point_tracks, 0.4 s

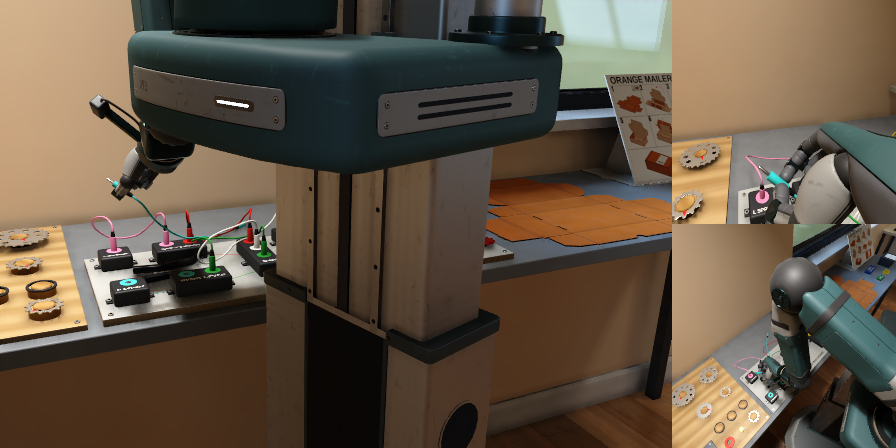R -320 -43 1024, -63 68 37, 18 -34 92, 0, tips 18 37 106, 19 55 108, 7 45 63. Base. Camera 426, 2 -95 -31
0: (164.6, 136.3, 0.979)
1: (118.5, 196.6, 1.014)
2: (124.7, 192.6, 1.033)
3: (0.018, 0.037, 0.106)
4: (0.019, 0.055, 0.108)
5: (0.007, 0.045, 0.063)
base: (0.000, 0.000, 0.000)

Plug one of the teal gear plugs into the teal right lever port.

0: (163.5, 133.4, 0.976)
1: (122.0, 197.0, 1.014)
2: (127.4, 192.0, 1.032)
3: (0.019, 0.047, 0.101)
4: (0.022, 0.042, 0.098)
